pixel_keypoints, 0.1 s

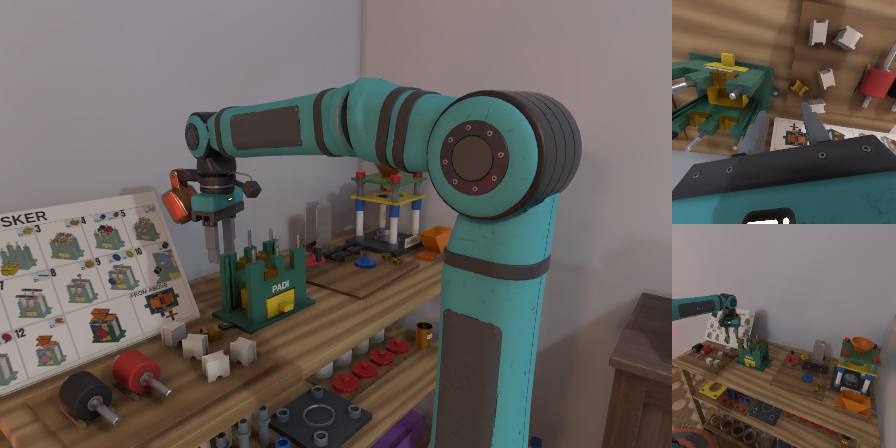R -221 55 900, 0 97 26, -30 25 -92, 45. Base. Camera 464, 0 -97 -26

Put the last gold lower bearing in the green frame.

R378468498387550499377567496 B500500500
